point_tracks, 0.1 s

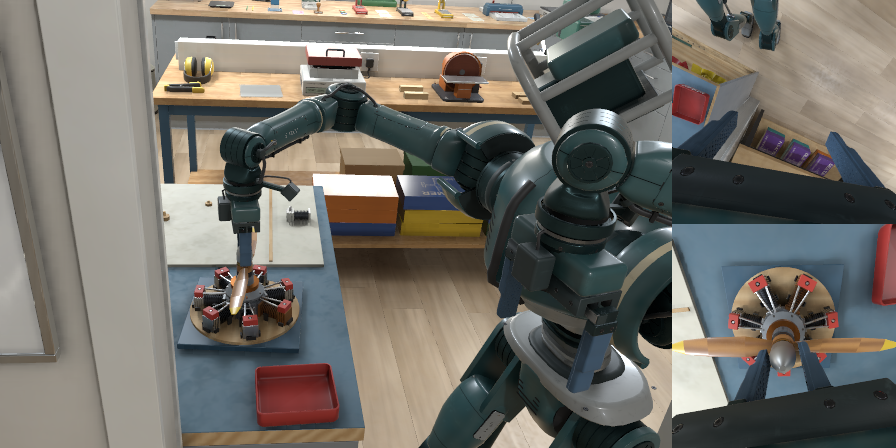R -170 54 1144, -6 88 47, 22 47 -85, 36. L 211 119 633, -6 88 47, 34 46 -82, 110. Base. Camera 743, 6 -88 -47
0: (242.5, 194.0, 1.087)
1: (242.0, 244.6, 1.168)
2: (244.9, 260.0, 1.120)
10: (567.8, 237.7, 0.576)
11: (582.4, 381.6, 0.580)
12: (504.5, 303.0, 0.686)
base: (0.000, 0.000, 0.000)

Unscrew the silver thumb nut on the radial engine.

0: (242.5, 193.9, 1.087)
1: (249.1, 245.0, 1.168)
2: (237.5, 259.6, 1.120)
10: (567.8, 237.5, 0.576)
11: (582.5, 381.3, 0.580)
12: (504.5, 302.8, 0.686)
